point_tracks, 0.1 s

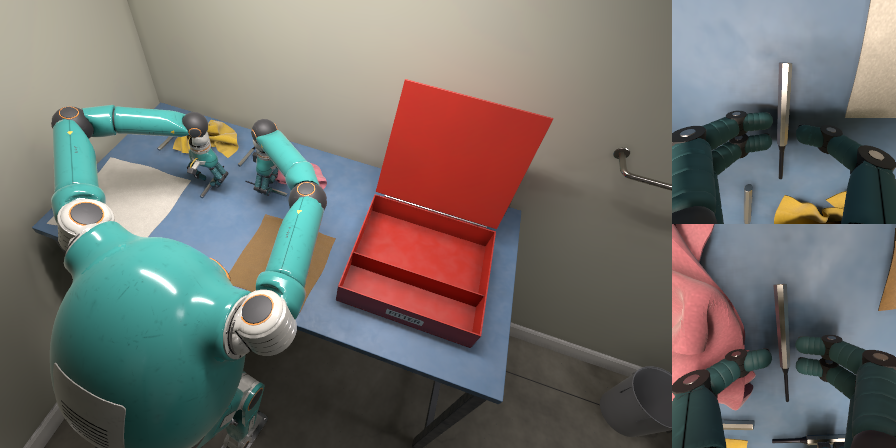R -220 -124 1374, -7 59 80, -35 74 -57, 21, tips 0 -20 129, 12 19 130, -12 18 131. L -415 -140 1368, -7 60 80, -94 -30 15, 21, tips 0 20 129, 12 -18 131, -12 -19 130. Base. Camera 1053, 7 -60 -79
0: (266.1, 159.5, 1.277)
1: (271.1, 181.1, 1.385)
2: (265.5, 189.8, 1.362)
3: (0.000, -0.020, 0.129)
4: (0.012, 0.019, 0.130)
5: (-0.012, 0.018, 0.131)
10: (201.7, 153.6, 1.272)
11: (202.9, 178.7, 1.371)
12: (214.2, 182.2, 1.365)
13: (0.000, 0.020, 0.129)
14: (0.012, -0.018, 0.131)
15: (-0.012, -0.019, 0.130)
base: (0.000, 0.000, 0.000)

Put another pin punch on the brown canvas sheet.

0: (266.2, 162.2, 1.287)
1: (271.3, 183.7, 1.396)
2: (265.8, 192.4, 1.371)
5: (-0.012, 0.019, 0.130)
10: (202.3, 156.5, 1.282)
11: (203.6, 181.2, 1.380)
12: (214.8, 184.7, 1.374)
13: (0.000, 0.020, 0.130)
14: (0.012, -0.019, 0.131)
15: (-0.012, -0.018, 0.131)
